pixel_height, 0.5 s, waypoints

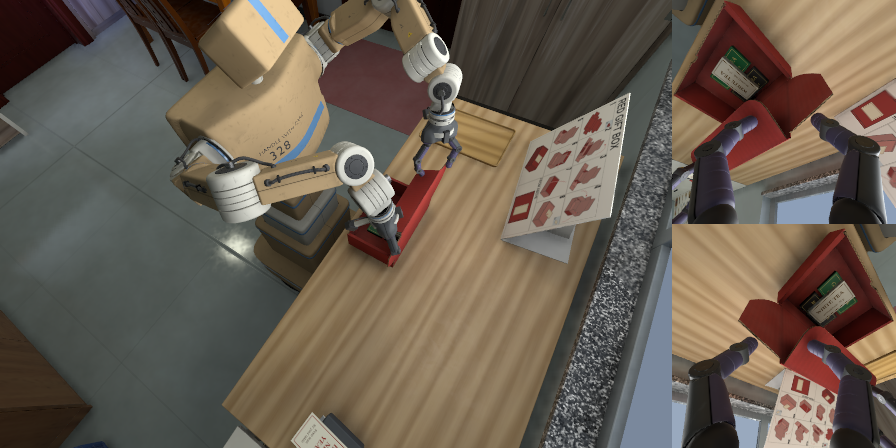R 72 740 340, 24 97 6, -13 -3 99, 58, tips 0 -39 146, 0 36 146. L 202 740 540, 5 97 -24, 95 3 30, 63, tips 0 40 146, 0 -40 146. Base. Camera 962, -9 89 45, 100 10 0

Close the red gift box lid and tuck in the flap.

R393232215517554508512t500497500i500508501 L432169216500446519505t500501500i500498500 B500500500
